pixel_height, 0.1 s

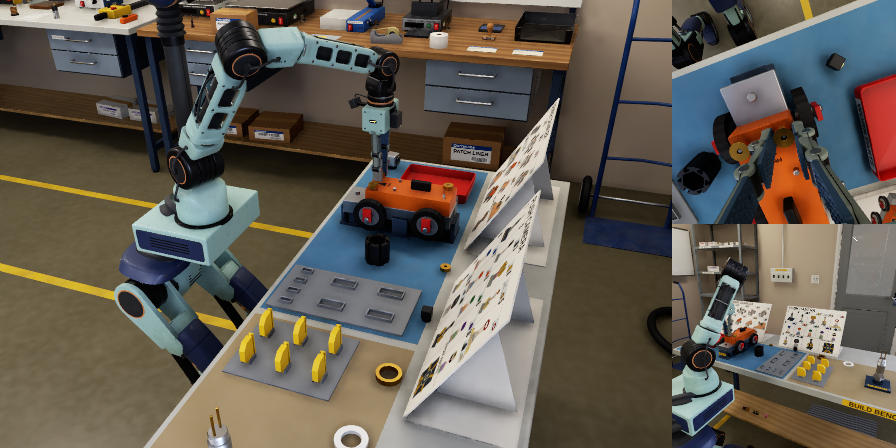R 94 709 1445, 0 100 1, 44 -1 90, 23. Base. Camera 848, -1 51 86, 100 3 0

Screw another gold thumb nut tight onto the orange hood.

R379170139500558500477 B500500500
